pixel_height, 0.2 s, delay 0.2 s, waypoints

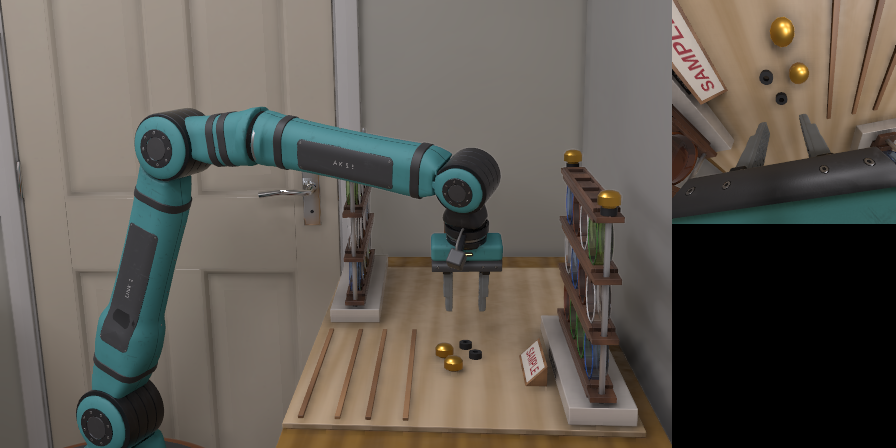R 199 471 1386, 3 96 26, -100 0 10, 43. Camera 560, -1 23 97, 100 3 0

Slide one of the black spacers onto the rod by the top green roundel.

R465312071500500500490
